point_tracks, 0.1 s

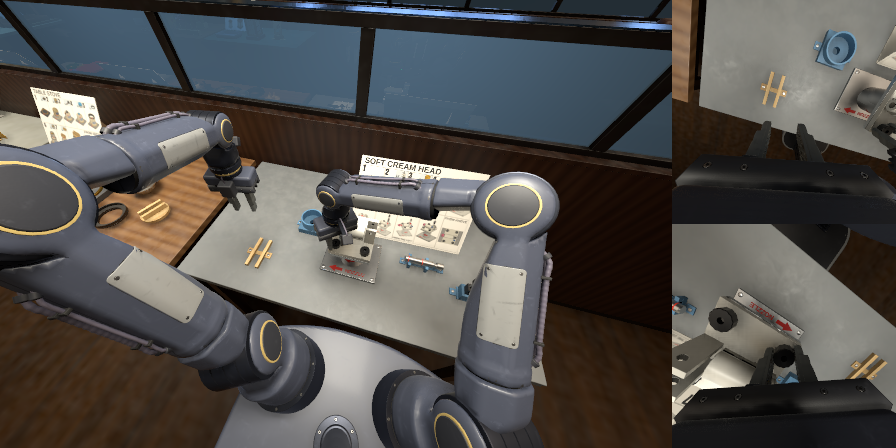R -1 59 676, 0 61 79, -92 30 -23, 28. L -251 -50 620, 0 61 79, 100 5 -3, 36. Base. Camera 743, 0 -61 -79
0: (334.6, 217.4, 0.581)
1: (342.0, 240.0, 0.682)
2: (327.4, 245.1, 0.671)
10: (227.9, 170.4, 0.524)
11: (254.2, 205.3, 0.619)
12: (234.2, 204.4, 0.621)
base: (0.000, 0.000, 0.000)

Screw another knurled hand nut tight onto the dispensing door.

0: (334.8, 217.4, 0.582)
1: (340.6, 243.3, 0.675)
2: (329.1, 241.9, 0.679)
10: (227.9, 170.3, 0.525)
11: (254.3, 205.2, 0.619)
12: (234.3, 204.3, 0.621)
